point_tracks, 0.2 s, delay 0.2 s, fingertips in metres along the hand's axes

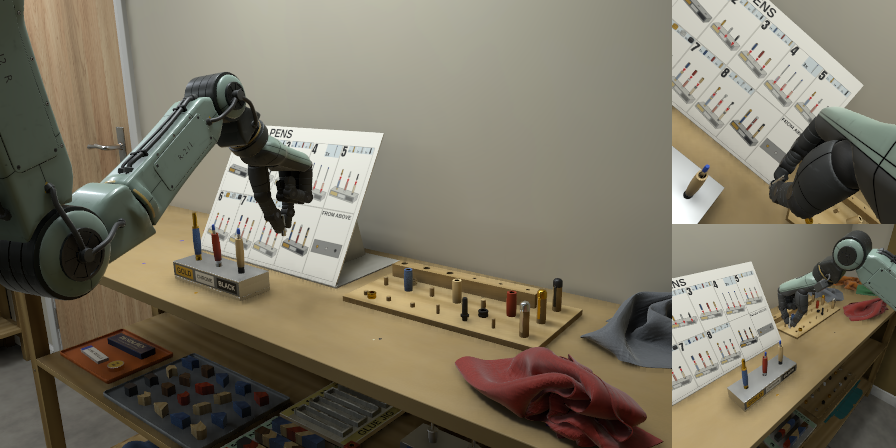R -91 -6 1112, 11 94 32, 61 -32 73, 0, tips 19 44 148, 22 65 150, 8 54 76, -13 52 68. Camera 414, -4 -97 -26
0: (272.7, 151.2, 1.074)
1: (278.5, 221.1, 1.104)
2: (286.2, 217.5, 1.119)
3 thumb: (0.019, 0.044, 0.148)
4 index: (0.022, 0.065, 0.150)
5 middle: (0.008, 0.054, 0.076)
6 ring: (-0.013, 0.052, 0.068)

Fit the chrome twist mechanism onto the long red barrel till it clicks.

0: (227.1, 135.7, 1.111)
1: (233.2, 203.7, 1.142)
2: (241.2, 200.5, 1.157)
3 thumb: (0.022, 0.054, 0.145)
4 index: (0.023, 0.055, 0.147)
5 middle: (0.008, 0.053, 0.077)
